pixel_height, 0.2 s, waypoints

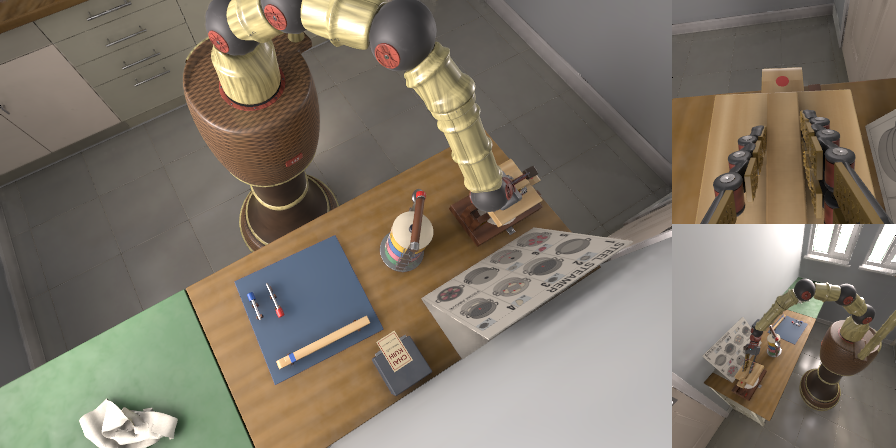R 503 982 485, 57 71 42, 51 10 -86, 30. Base. Camera 1164, -1 94 35, 100 1 0

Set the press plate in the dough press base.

R512189145500499497470 B500500501
